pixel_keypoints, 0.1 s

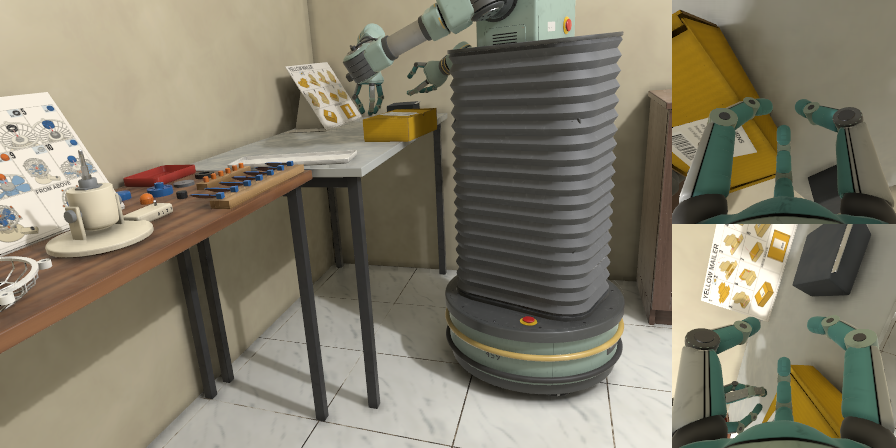R 289 -508 1925, -57 21 79, 34 94 0, 61, tips 0 -39 146, 34 19 147, -33 19 146. L 116 -399 1831, -1 94 34, -92 -14 37, 31, tips 0 23 147, 21 -12 147, -21 -12 147. Base. Camera 1029, -10 -95 -30

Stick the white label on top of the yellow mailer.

R600272500572276500580311500t500500500i500500500m500500500 L536279499529331498540333500t500500500i500500500m500500500 B500500500
